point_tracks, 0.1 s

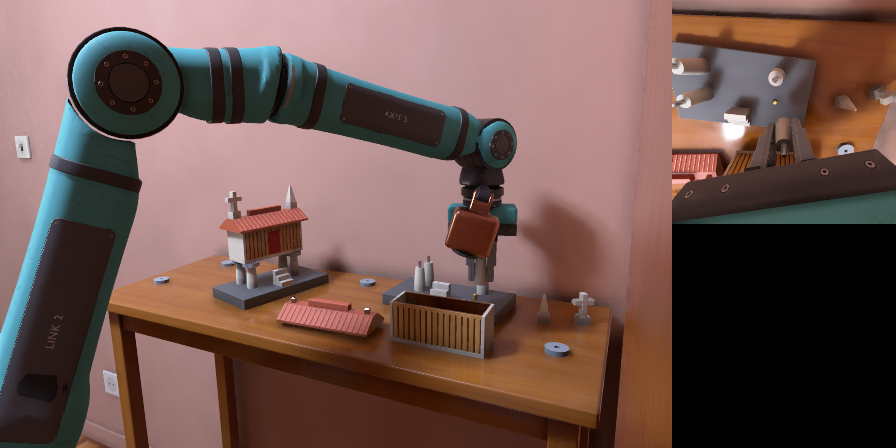R 253 87 882, 4 98 19, 96 2 -26, 21. Camera 349, -4 -98 -20
0: (481.0, 204.7, 0.859)
1: (467.7, 272.0, 0.887)
2: (491.8, 273.0, 0.876)

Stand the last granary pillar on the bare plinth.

0: (475.7, 210.1, 0.886)
1: (468.7, 275.4, 0.913)
2: (480.2, 275.8, 0.907)
